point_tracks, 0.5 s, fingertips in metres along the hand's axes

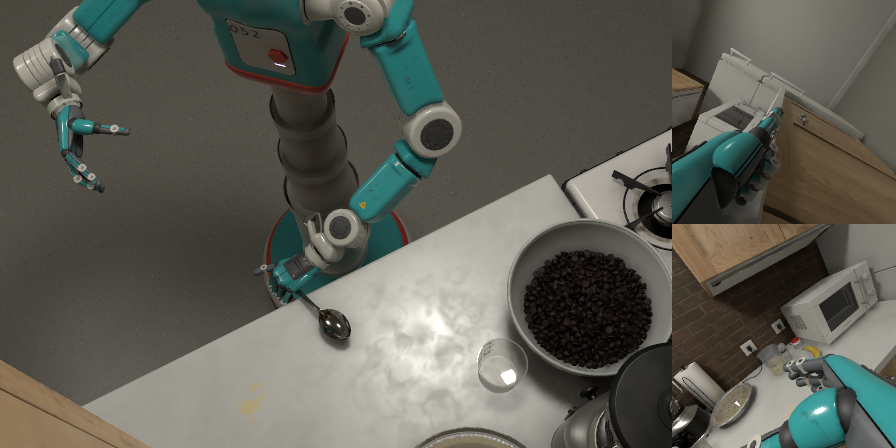R -287 -85 1091, 92 39 -10, -40 89 -23, 63, tips 10 -8 81, 14 69 82, 3 70 83, -8 70 80, -19 69 68. L -91 110 1381, -28 64 72, 82 -24 53, 0, tips 42 -63 52, 15 -31 43, 4 -32 41, -8 -31 40, -20 -34 50. Camera 2162, -9 -40 -91
0: (26.5, 121.0, 1.103)
1: (124.3, 128.0, 1.101)
2: (94.2, 184.9, 1.081)
3 thumb: (0.010, -0.008, 0.081)
4 index: (0.014, 0.069, 0.082)
5 middle: (0.003, 0.070, 0.083)
6 ring: (-0.008, 0.070, 0.080)
7 little: (-0.019, 0.069, 0.068)
10: (296.5, 244.8, 1.295)
11: (283.6, 289.4, 1.386)
12: (273.0, 292.8, 1.376)
13 thumb: (0.042, -0.063, 0.052)
14 index: (0.015, -0.031, 0.043)
15 middle: (0.004, -0.032, 0.041)
16 ring: (-0.008, -0.031, 0.040)
17 little: (-0.020, -0.034, 0.050)

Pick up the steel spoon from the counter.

0: (26.9, 121.6, 1.103)
1: (124.8, 128.7, 1.100)
2: (94.6, 185.6, 1.081)
10: (292.9, 235.8, 1.260)
11: (279.9, 282.2, 1.351)
12: (269.1, 285.7, 1.341)
13 thumb: (0.042, -0.064, 0.052)
14 index: (0.015, -0.031, 0.040)
15 middle: (0.004, -0.033, 0.038)
16 ring: (-0.008, -0.032, 0.037)
17 little: (-0.019, -0.032, 0.048)
